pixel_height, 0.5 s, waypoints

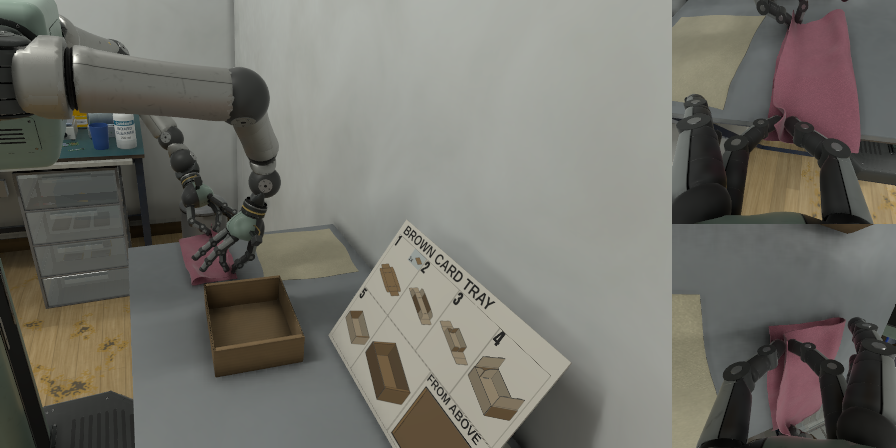R -214 643 999, -33 93 -17, -82 -37 -44, 0, tips 0 -7 147, 23 78 145, 0 10 148, -23 87 141. L -312 645 1189, 47 62 -63, -87 18 -46, 0, tips 0 10 145, 23 -90 139, 0 -8 148, -23 -83 142. Base. Camera 670, 3 45 89, 100 -8 0

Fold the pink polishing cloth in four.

R232266026500500499516t500486498i500518490m500510498r500514489 L214227027500499500517t500510500i500486488m500491499r500480487 B500499500
